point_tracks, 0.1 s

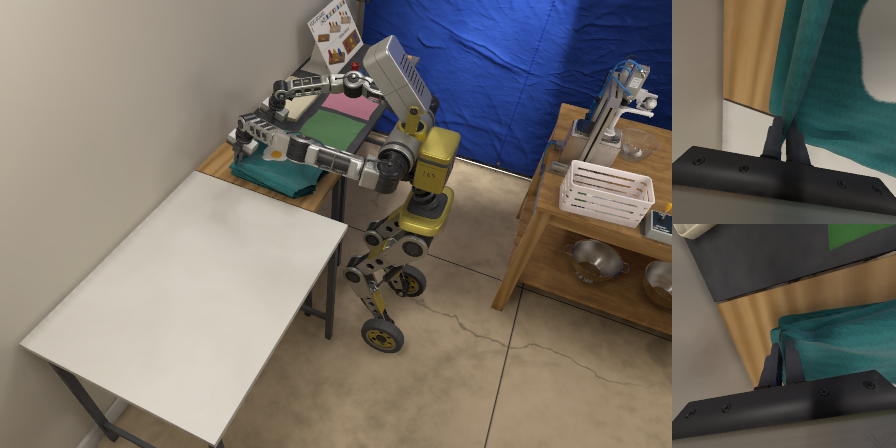R -287 -418 2137, -33 54 78, 84 54 -1, 7. L -389 -259 1983, -33 54 77, 85 53 -2, 8. Base. Camera 1385, 4 -68 -73
0: (274.8, 105.3, 2.044)
1: (265.6, 123.9, 2.137)
2: (270.8, 127.2, 2.137)
10: (242.7, 137.6, 1.890)
11: (240.1, 159.8, 1.982)
12: (234.3, 156.1, 1.983)
base: (0.000, 0.000, 0.000)

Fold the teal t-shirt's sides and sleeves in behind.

0: (274.2, 107.2, 2.054)
1: (264.6, 125.3, 2.146)
2: (269.8, 128.7, 2.146)
10: (242.1, 139.5, 1.899)
11: (239.0, 161.2, 1.992)
12: (233.4, 157.6, 1.992)
